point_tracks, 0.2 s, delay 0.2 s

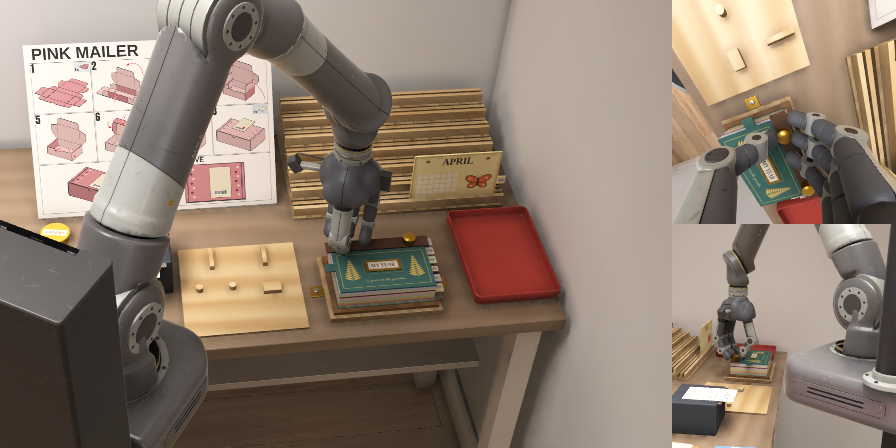R 16 20 1861, -6 73 68, 25 -65 72, 17, tips 0 -20 175, 30 13 177, 0 20 179, -30 13 177. Base. Camera 1363, 6 -73 -68
0: (349.3, 180.3, 1.780)
1: (341.9, 242.4, 1.848)
2: (347.2, 227.9, 1.875)
3: (0.000, -0.020, 0.175)
4: (0.030, 0.013, 0.177)
5: (0.000, 0.020, 0.179)
6: (-0.030, 0.013, 0.177)
base: (0.000, 0.000, 0.000)

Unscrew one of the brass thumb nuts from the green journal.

0: (349.9, 180.3, 1.780)
1: (348.8, 238.9, 1.856)
2: (340.7, 231.3, 1.868)
3: (0.000, -0.015, 0.173)
5: (0.000, 0.012, 0.176)
6: (-0.030, 0.014, 0.177)
